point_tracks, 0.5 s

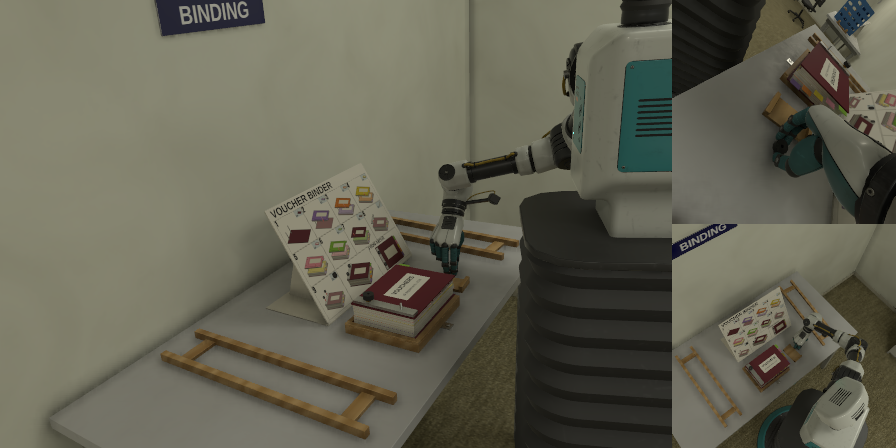R 309 115 1520, 9 93 36, -45 36 -82, 18, tips 15 30 124, 24 64 125, 7 63 125, -9 40 60, -21 39 55. Base. Camera 696, -9 -93 -36
0: (451.5, 224.4, 1.477)
1: (454.2, 263.5, 1.536)
2: (450.1, 269.7, 1.504)
3: (0.015, 0.030, 0.124)
4: (0.024, 0.064, 0.125)
5: (0.007, 0.063, 0.125)
6: (-0.009, 0.040, 0.060)
7: (-0.021, 0.039, 0.055)
base: (0.000, 0.000, 0.000)

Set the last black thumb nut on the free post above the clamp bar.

0: (451.3, 218.3, 1.470)
1: (453.3, 259.0, 1.523)
2: (450.8, 262.6, 1.504)
3: (0.016, 0.038, 0.122)
4: (0.023, 0.059, 0.124)
5: (0.006, 0.059, 0.124)
6: (-0.010, 0.041, 0.057)
7: (-0.021, 0.041, 0.052)
